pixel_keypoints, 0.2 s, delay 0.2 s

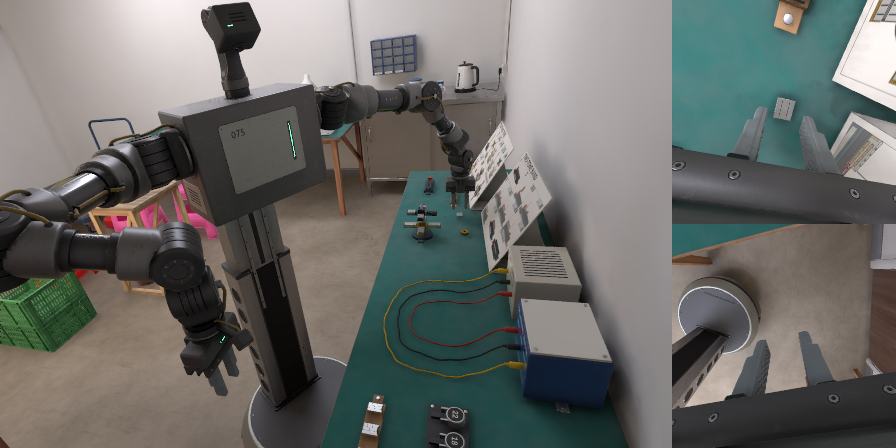R -205 293 722, 14 88 46, -27 48 -83, 33. L 509 -75 1581, 13 88 47, 97 -2 -24, 37. Base. Camera 780, -13 -88 -46

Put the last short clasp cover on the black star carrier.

R372659500 L622442509629481509614482509 B500500500
